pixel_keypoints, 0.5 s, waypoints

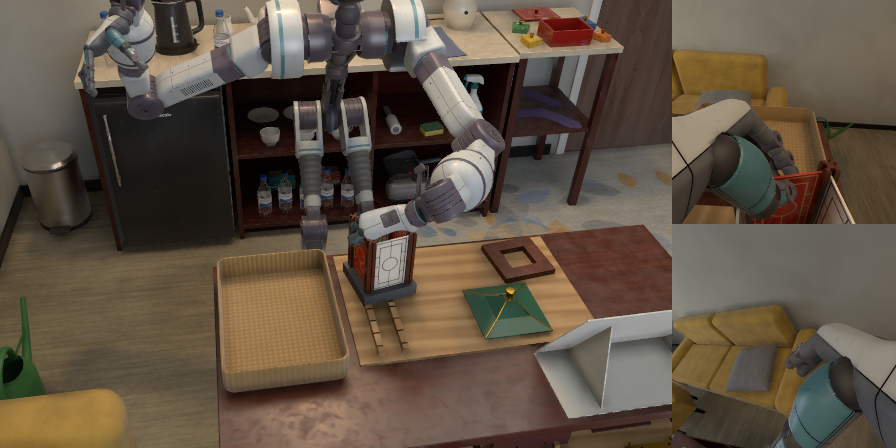R -566 -382 1735, 44 88 -19, -90 43 -10, 119, tips 21 -14 152, 30 130 154, 6 130 155. L 67 29 1687, -29 34 89, 90 -22 38, 0, tips 22 -47 152, 34 -65 154, 9 -67 154. Base. Camera 2015, 1 -79 -61

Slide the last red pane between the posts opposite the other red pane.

R264221500306262500256295500t500500500 L542489498530512499521515498t500503500i500498500m500497500 B500500500
